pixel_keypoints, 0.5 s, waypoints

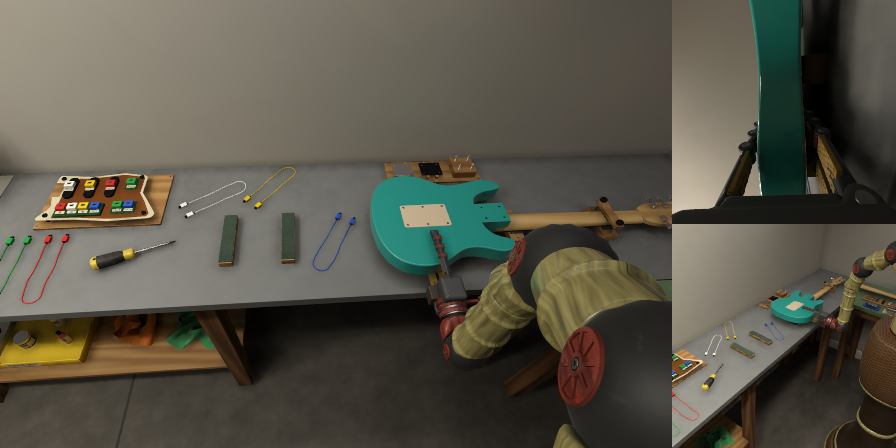R 250 50 955, -8 -79 61, -3 62 79, 44. Base. Camera 832, 3 -62 -78

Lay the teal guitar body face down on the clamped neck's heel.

R608589502600517500594534494 B500500500
